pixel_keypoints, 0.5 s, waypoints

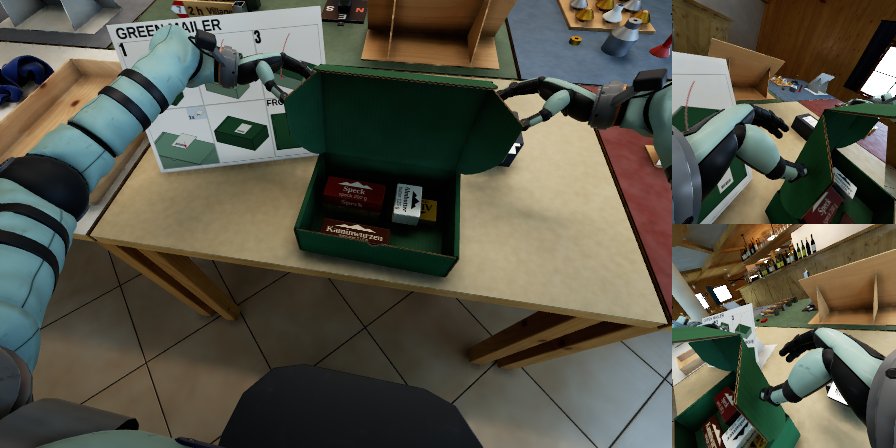R 276 -181 501, -89 34 31, -14 -84 53, 52, tips 13 7 105, 18 71 106, 3 72 105. L -60 -236 546, 78 62 8, -53 73 -44, 52, tips 13 -7 104, 18 -71 106, 3 -71 106. Base. Head 11 50. Camera 557, -3 -53 -85

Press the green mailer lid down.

R723290488655374478633327482t500500500i500500500m500500500 L430246469467339463495304463t500500500i500500500m500500500 B500500500
